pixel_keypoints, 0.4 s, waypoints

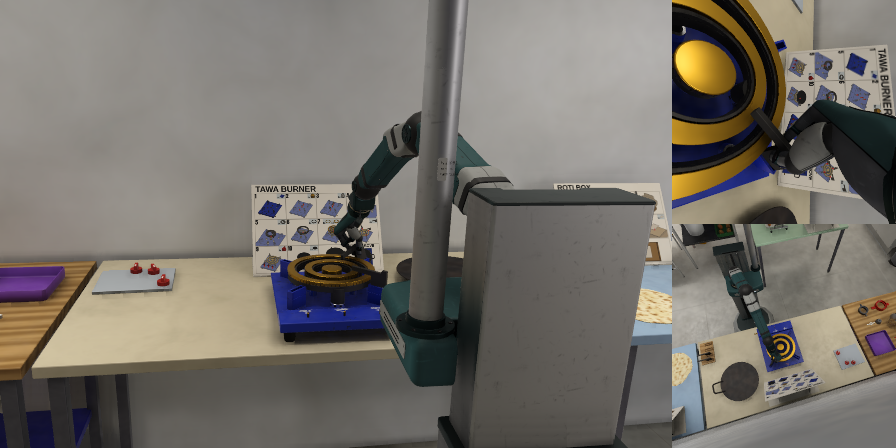R 57 80 1726, 35 82 44, -81 4 59, 0, tips 16 35 123, 16 54 125, 7 45 63. Base. Camera 1464, 3 -97 -26

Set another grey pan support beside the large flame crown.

R506492500523542500517542500t500510497i502488495m500500500 B500500500
